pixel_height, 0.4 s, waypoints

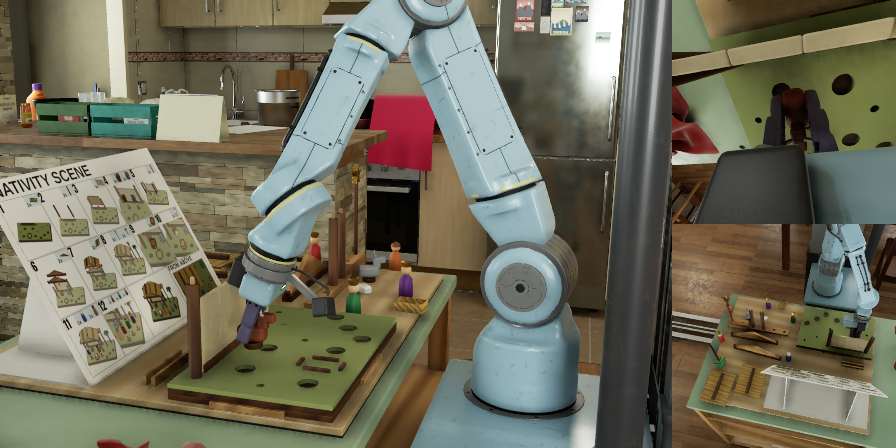R -118 363 1002, -32 94 9, 25 0 97, 21. Base. Camera 446, 0 21 98, 100 0 0

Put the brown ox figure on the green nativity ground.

R238349063500506501490 B500501500
